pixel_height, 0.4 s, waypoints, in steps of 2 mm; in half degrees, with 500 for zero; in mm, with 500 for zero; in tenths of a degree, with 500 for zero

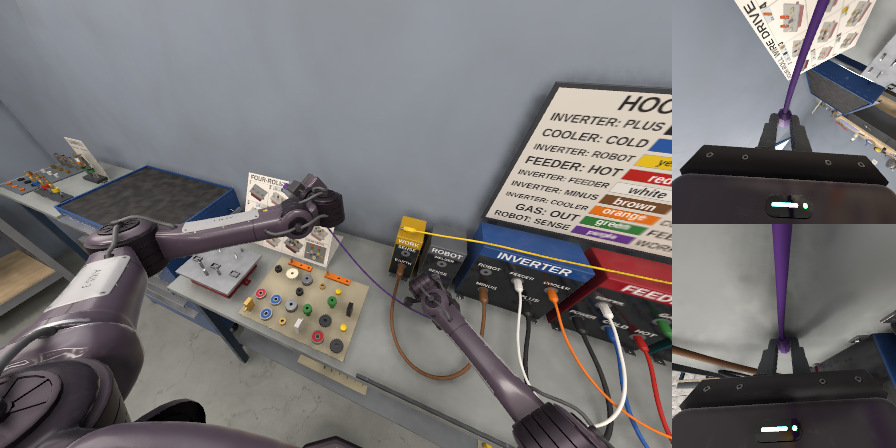R 382 711 323, 64 75 -19, 28 0 96, 18. L -134 353 555, -56 25 79, -61 52 -60, 17. Base. Camera 1608, 0 66 75, 100 0 0

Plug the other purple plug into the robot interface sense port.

R469294520515463498482 L287196627473531508483 B500500500
